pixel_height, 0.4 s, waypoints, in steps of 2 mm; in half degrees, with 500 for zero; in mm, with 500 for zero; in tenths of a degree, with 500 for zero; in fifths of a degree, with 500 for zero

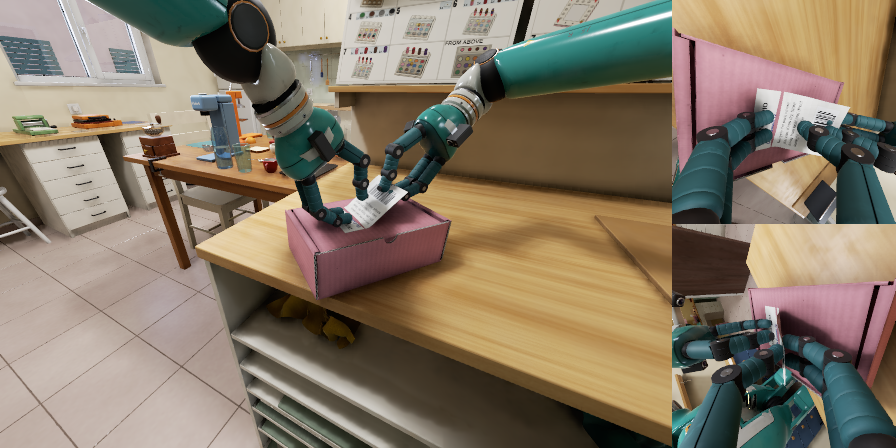R 83 134 378, -68 65 -33, 59 76 28, 0, tips 0 -8 145, 12 6 146, -12 6 145. L 21 150 351, 47 82 32, 68 -57 46, 26, tips 0 24 146, 12 -19 145, -12 -20 146. Base. Head -13 28. Camera 1068, 0 47 88, 100 0 0

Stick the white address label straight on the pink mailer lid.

R388186467500500500501t500500500i500500500m500499499 L349209454500500500506t500500500i500493502m500496502 B500500500 E500500
